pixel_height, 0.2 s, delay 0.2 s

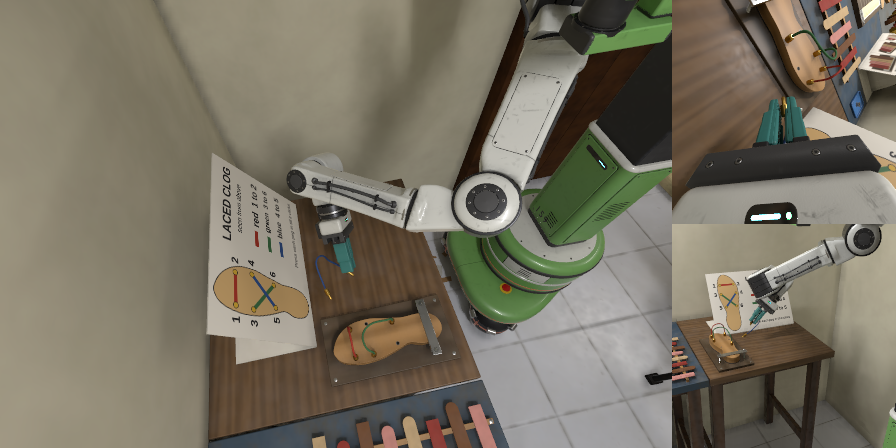R -24 684 313, 21 70 -68, -22 -65 -73, 11. Base. Camera 790, -6 85 53, 100 7 0

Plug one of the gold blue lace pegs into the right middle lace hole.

R359259124492463542489 B500500500
